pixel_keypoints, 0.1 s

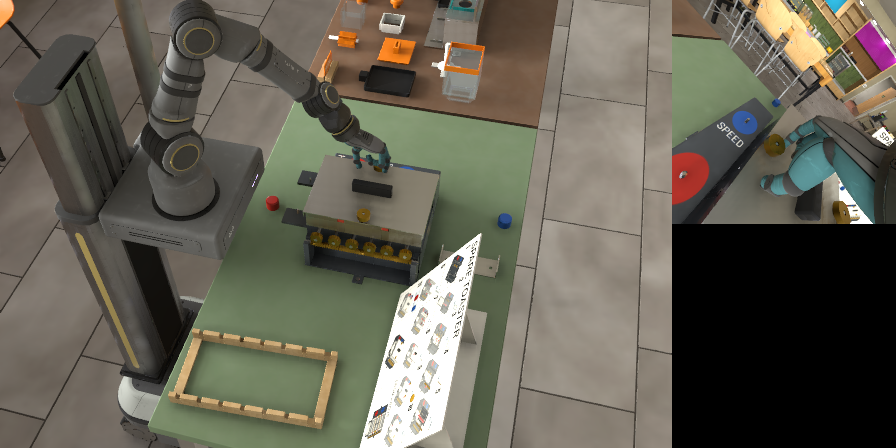R 79 -130 1786, 3 64 77, 96 18 -19, 29, tips 13 12 105, 13 71 106, 5 37 62. Base. Camera 1458, -3 -64 -77

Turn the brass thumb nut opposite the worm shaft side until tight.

R523351504514407503532412504t500499500i499496500m500500500 B500500500
